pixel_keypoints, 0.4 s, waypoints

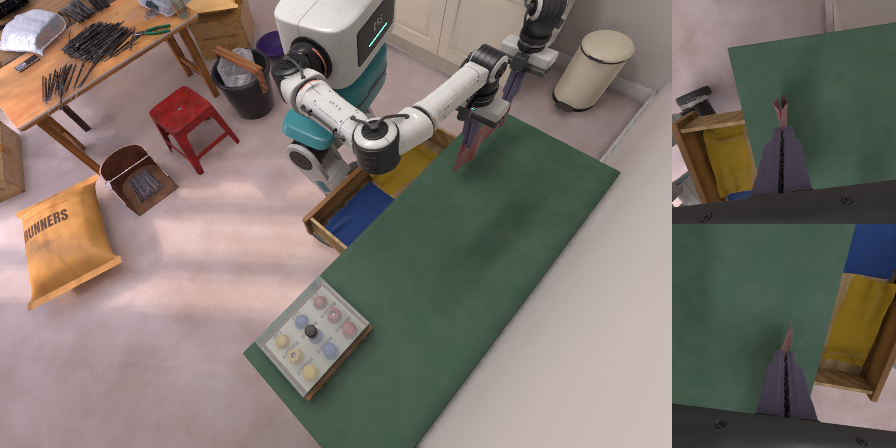R 362 -226 938, 20 40 90, -72 -56 41, 2. L 488 -351 988, 5 53 84, 71 57 -40, 2. Base. Camera 1702, -10 -45 -89

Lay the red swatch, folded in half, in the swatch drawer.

R577337528582386520574378525 L625268526622328518613323523 B500500500
